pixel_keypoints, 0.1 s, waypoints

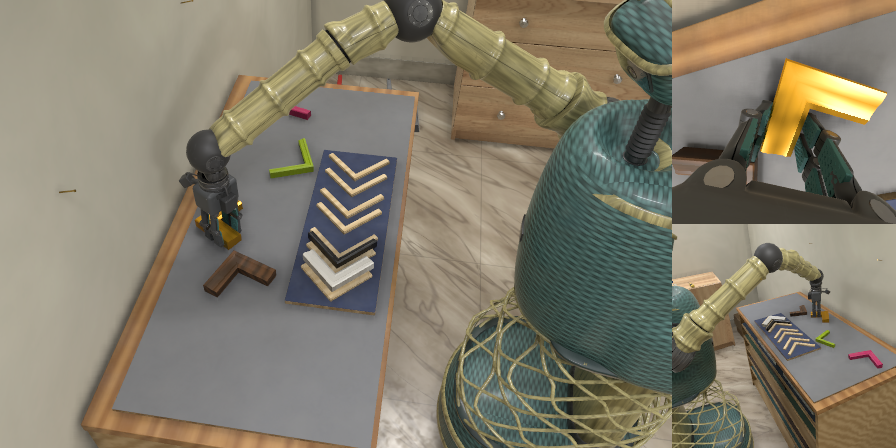R -255 12 1426, -1 67 74, 65 -56 52, 40. Base. Camera 1102, 0 -67 -74

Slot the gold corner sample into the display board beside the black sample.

R380443492378509494394490491 B500500500
